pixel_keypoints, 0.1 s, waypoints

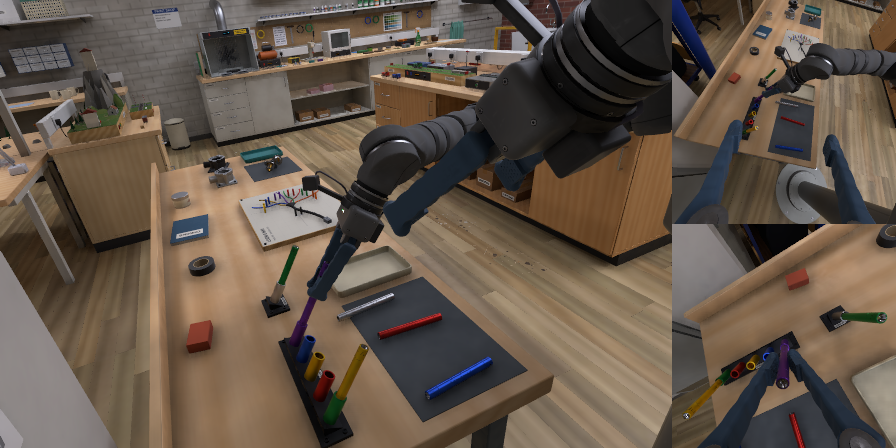R -30 109 673, -46 86 23, -9 -30 95, 12. L 118 -29 382, -21 38 90, 88 -32 34, 124. Camera 524, -10 -88 -47

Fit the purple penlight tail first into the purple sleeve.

R512513503480606513479597495 L703340500
